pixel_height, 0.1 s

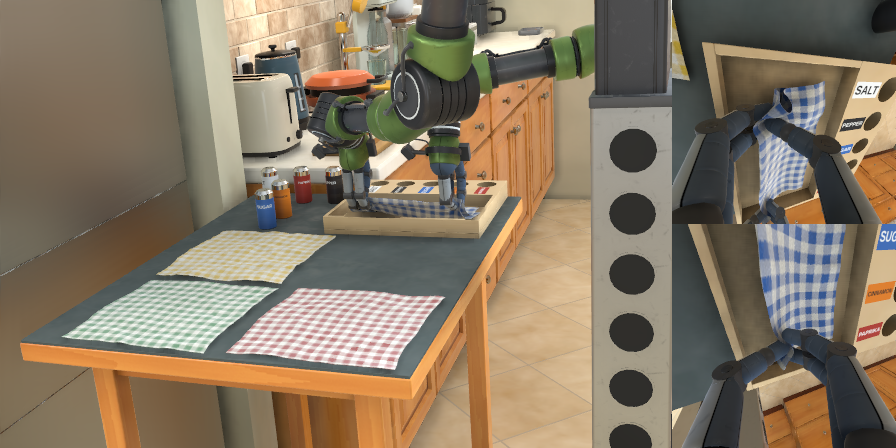R 182 474 1621, 12 94 30, 34 -33 88, 0, tips 0 -3 141, 12 6 144, -12 8 143. L 17 469 1700, 11 95 30, 34 -32 88, 0, tips 0 -11 138, 12 -20 145, -12 -18 145. Base. Camera 525, -3 29 96, 100 9 0

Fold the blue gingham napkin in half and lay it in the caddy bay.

R452207045498500501500t500522485i500480489m500483491 L364201049499500501500t500483487i500522492m500519492 B500500500
